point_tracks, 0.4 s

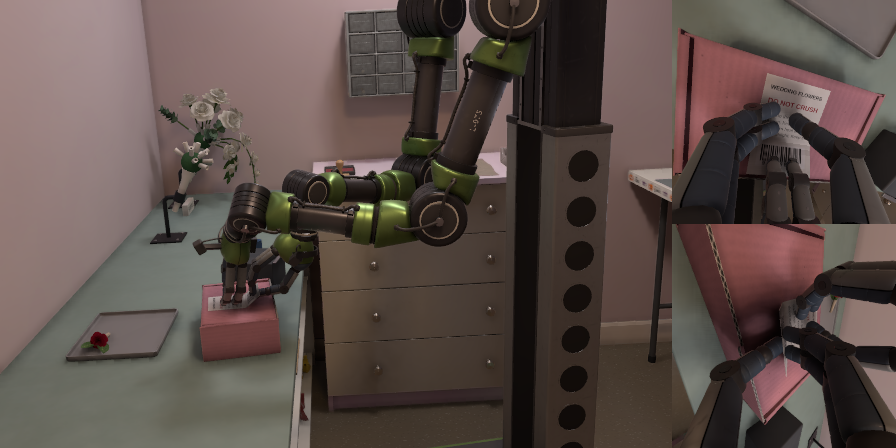R -164 137 1448, -68 73 7, -71 -64 -30, 0, tips 0 -7 144, 12 6 146, -12 6 146. L -221 147 1428, -17 91 37, -34 -40 85, 9, tips 0 14 145, 12 -12 146, -12 -12 146. Base. Camera 614, -5 -96 -27
0: (295.4, 247.1, 1.439)
1: (259.8, 291.6, 1.451)
2: (252.7, 285.7, 1.445)
3: (0.000, -0.007, 0.144)
4: (0.012, 0.006, 0.146)
5: (-0.012, 0.006, 0.146)
10: (234.5, 241.9, 1.384)
11: (226.2, 291.3, 1.440)
12: (229.0, 298.1, 1.416)
13: (0.000, 0.014, 0.145)
14: (0.012, -0.012, 0.146)
15: (-0.012, -0.012, 0.146)
base: (0.000, 0.000, 0.000)

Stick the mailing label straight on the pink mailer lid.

0: (298.8, 249.7, 1.441)
1: (258.2, 290.2, 1.449)
2: (251.5, 283.2, 1.443)
3: (0.000, -0.010, 0.145)
4: (0.012, 0.010, 0.147)
5: (-0.012, 0.009, 0.147)
10: (234.8, 244.0, 1.385)
11: (226.4, 293.0, 1.442)
12: (229.4, 300.3, 1.416)
13: (0.000, 0.014, 0.146)
15: (-0.012, -0.015, 0.148)
